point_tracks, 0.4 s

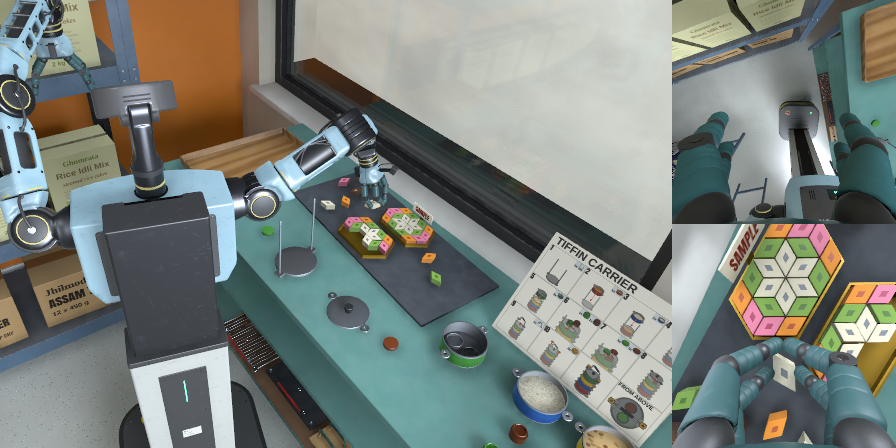R 134 -73 1719, 24 83 50, -44 55 -71, 0, tips 19 -8 128, 19 6 127, -19 19 131, -19 -18 131. L -705 -358 1392, -8 78 62, 93 -16 32, 112, tips 19 66 131, 19 -66 131, -19 -66 131, -19 66 131. Base. Camera 1083, 8 -78 -62
0: (369.1, 166.9, 1.660)
1: (378.1, 198.6, 1.726)
2: (375.7, 201.8, 1.712)
3: (0.019, -0.008, 0.128)
4: (0.019, 0.006, 0.127)
5: (-0.019, 0.019, 0.131)
6: (-0.019, -0.018, 0.131)
10: (50.5, 38.3, 1.317)
11: (89.7, 82.4, 1.413)
12: (33.9, 86.5, 1.371)
13: (0.019, 0.066, 0.131)
14: (0.019, -0.066, 0.131)
15: (-0.019, -0.066, 0.131)
16: (-0.019, 0.066, 0.131)
base: (0.000, 0.000, 0.000)

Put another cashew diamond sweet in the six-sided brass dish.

0: (360.0, 178.3, 1.607)
1: (368.0, 213.4, 1.662)
2: (363.6, 215.9, 1.650)
3: (0.019, -0.007, 0.128)
4: (0.019, 0.004, 0.126)
5: (-0.019, 0.005, 0.126)
6: (-0.019, -0.004, 0.126)
10: (50.6, 38.3, 1.317)
11: (89.8, 82.3, 1.412)
12: (34.0, 86.4, 1.371)
